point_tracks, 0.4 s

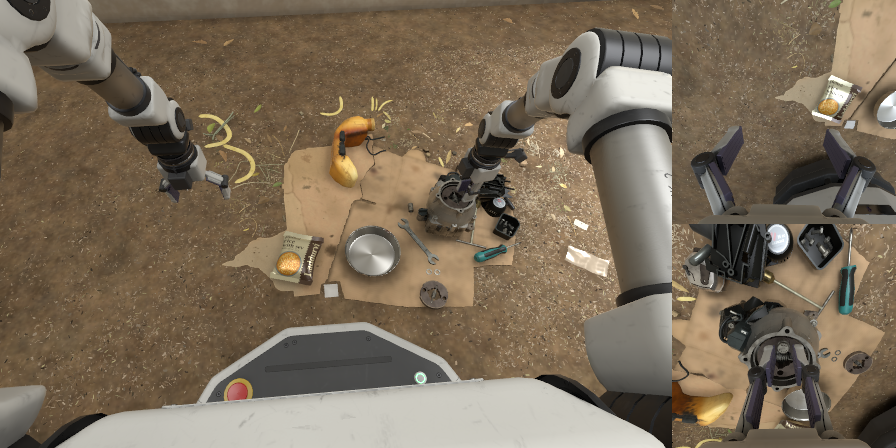R 334 -83 904, 0 49 87, 23 85 -48, 22. L -288 -59 755, 0 49 87, 100 -7 4, 96. Camera 900, 0 -49 -87
0: (481.5, 160.3, 0.800)
1: (461.3, 184.1, 0.914)
2: (468.0, 197.2, 0.894)
10: (179.8, 159.5, 0.650)
11: (228.4, 194.0, 0.757)
12: (173.8, 197.5, 0.753)

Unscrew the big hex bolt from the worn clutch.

0: (480.9, 159.0, 0.802)
1: (465.0, 184.7, 0.913)
2: (463.2, 193.6, 0.900)
